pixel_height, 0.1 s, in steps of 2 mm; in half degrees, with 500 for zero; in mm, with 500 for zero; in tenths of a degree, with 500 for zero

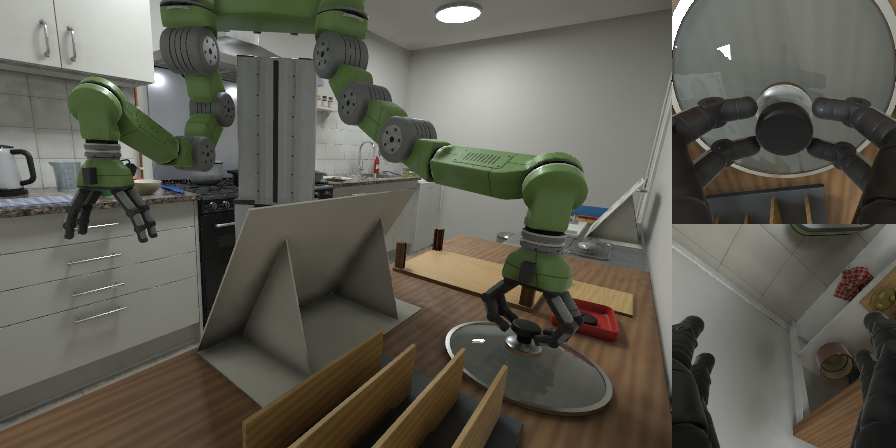R -452 192 673, 0 100 0, 100 0 -1, 126, tips 18 -74 147, 18 74 147, -18 74 147, -18 -74 147. L 328 291 508, 0 100 0, 63 0 -78, 39, tips 19 27 130, 18 -27 130, -18 -27 131, -18 27 130. Base. Camera 1192, 1 22 97, 100 -4 0

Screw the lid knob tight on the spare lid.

R111231500 L524334451500438500500t499500500i500500501m500500500r500500500 B500500500
